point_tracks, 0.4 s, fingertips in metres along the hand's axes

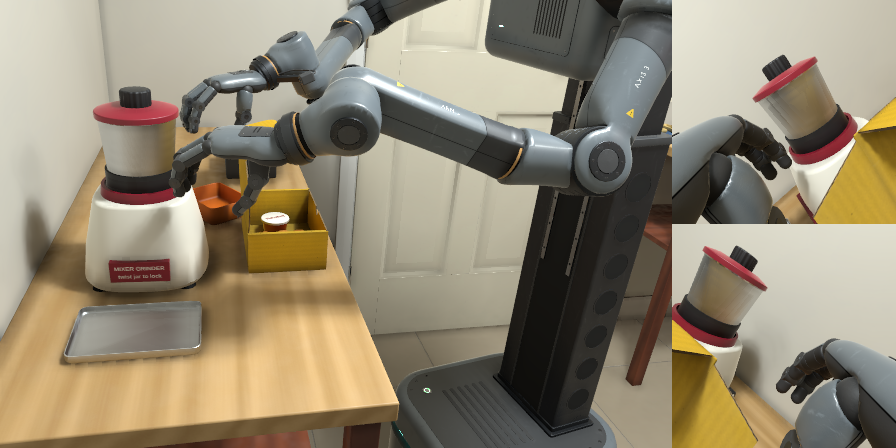R -222 -166 1056, -38 92 9, -77 -26 -58, 60, tips 17 8 124, 27 84 125, 6 85 125, -16 85 121. L -163 -42 792, -47 73 50, 87 48 13, 59, tips 16 -9 124, 27 -85 125, 6 -85 125, -16 -85 121. Base. Camera 462, 5 -91 -42
0: (235.6, 67.7, 1.045)
1: (231.1, 138.5, 1.080)
2: (191.1, 122.9, 1.033)
3 thumb: (0.017, 0.008, 0.124)
4 index: (0.027, 0.084, 0.125)
5 middle: (0.006, 0.085, 0.125)
6 ring: (-0.016, 0.085, 0.121)
10: (249.5, 119.0, 0.731)
11: (240.3, 205.7, 0.797)
12: (187.6, 177.3, 0.786)
13 thumb: (0.016, -0.009, 0.124)
14 index: (0.027, -0.085, 0.125)
15 middle: (0.006, -0.085, 0.125)
16 ring: (-0.016, -0.085, 0.121)
base: (0.000, 0.000, 0.000)

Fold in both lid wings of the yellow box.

0: (253.3, 70.3, 1.037)
1: (248.0, 141.5, 1.071)
2: (208.8, 126.0, 1.025)
4 index: (0.027, 0.085, 0.125)
5 middle: (0.006, 0.086, 0.124)
6 ring: (-0.016, 0.086, 0.121)
10: (272.1, 115.8, 0.754)
11: (261.3, 200.3, 0.819)
12: (210.4, 172.6, 0.809)
13 thumb: (0.017, -0.009, 0.124)
16 ring: (-0.016, -0.086, 0.121)
